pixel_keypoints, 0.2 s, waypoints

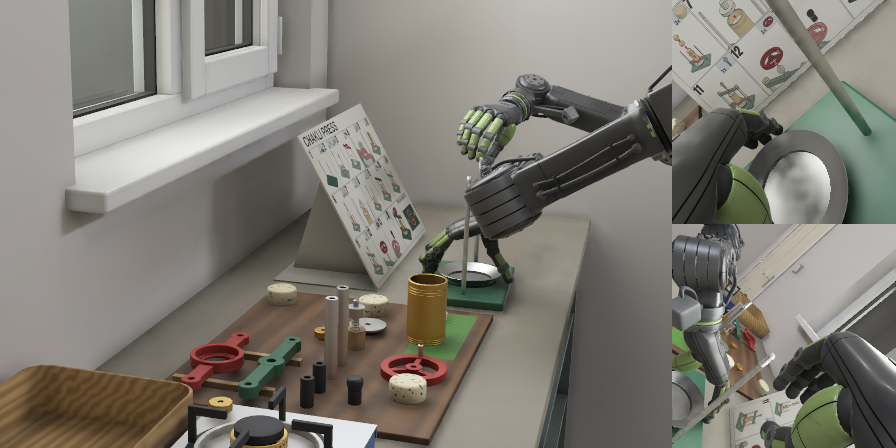R 268 -119 1991, -46 87 -19, -35 -37 -86, 30, tips 15 25 124, 21 69 126, 4 70 125, -12 70 122, -28 72 109. L 228 88 1900, -7 96 27, 92 17 -34, 96, tips 16 29 114, 23 -109 123, 4 -108 124, -13 -111 119, -28 -116 94. Base. Camera 588, 2 -97 -25

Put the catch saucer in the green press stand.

R671320500647412501640393499t500500500m500500500r500500500l500500500 L635475500660582500596564500t499500499i499492495m500488495r500494497l500499500 B500500500
